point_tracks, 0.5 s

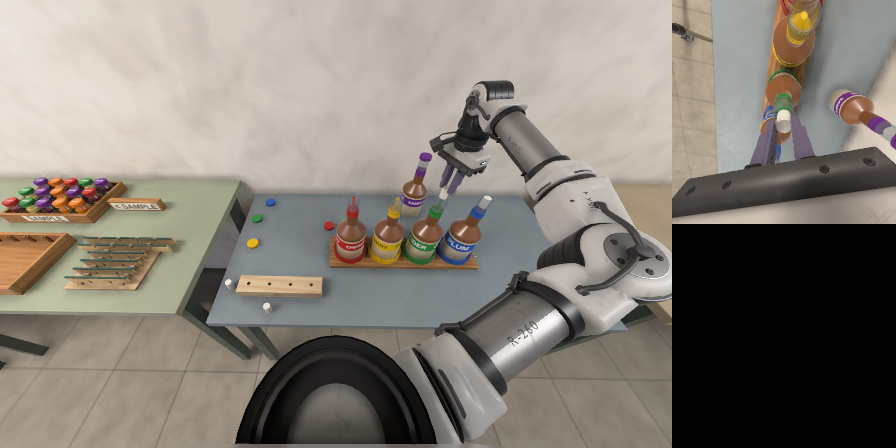R 313 -106 626, 0 67 74, -40 -68 61, 20. Base. Head 0 48. Camera 1463, 0 -67 -74
0: (465.9, 145.3, 0.537)
1: (452.3, 189.4, 0.613)
2: (442.1, 181.1, 0.638)
base: (0.000, 0.000, 0.000)
head: (0.001, 0.837)

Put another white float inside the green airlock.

0: (461.9, 153.6, 0.553)
1: (448.7, 195.3, 0.630)
2: (439.6, 187.5, 0.653)
head: (0.000, 0.835)
